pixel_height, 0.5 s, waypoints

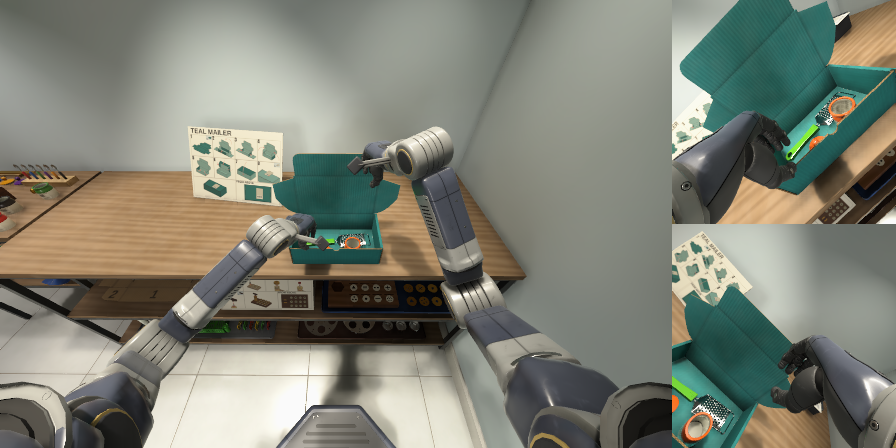R 91 329 509, -4 93 35, -23 -35 91, 29, tips 15 25 124, 21 69 125, 4 69 125, -13 70 121, -28 72 110. L -83 518 450, 5 98 20, -24 20 -95, 26, tips 15 -26 124, 21 -67 125, 4 -67 125, -12 -67 122, -28 -70 109. Base. Head 0 45. Camera 640, 0 70 71, 100 0 0

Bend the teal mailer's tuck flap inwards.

R374149345511527507501t500500500i500500500m500500500r500501500l500500500 L308240122500500500501t500500500i500500500m500499500l500500500 B500500500 E500500
